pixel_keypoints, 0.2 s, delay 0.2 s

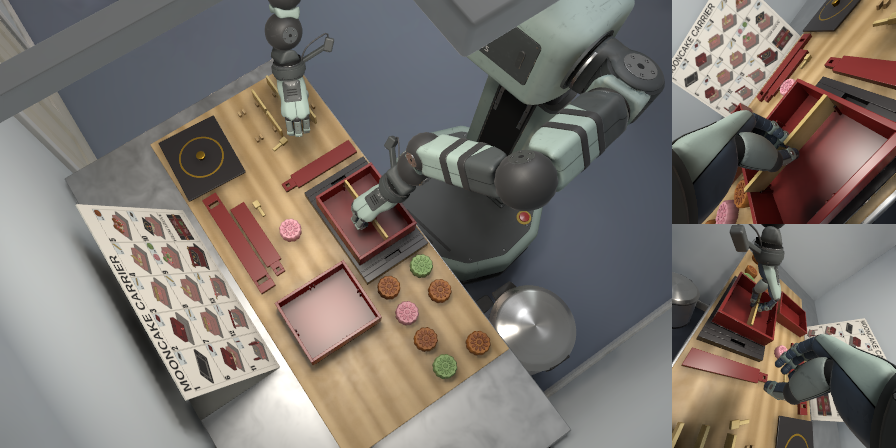R -69 -213 1322, 3 32 95, 11 94 -33, 22, tips 13 23 105, 18 57 105, 3 57 105, -10 57 102. L 67 -27 1360, 4 25 97, 88 -48 9, 0, tips 14 -35 104, 18 -48 104, 4 -47 102, -10 -56 102. Base. Camera 1351, -3 -33 -94

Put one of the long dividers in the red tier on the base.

R461301500465331501467361499t500500500i500500500m500501500r500500500 L531462506534480506526486506t502484493i499508497m500506497r500500500 B500500500
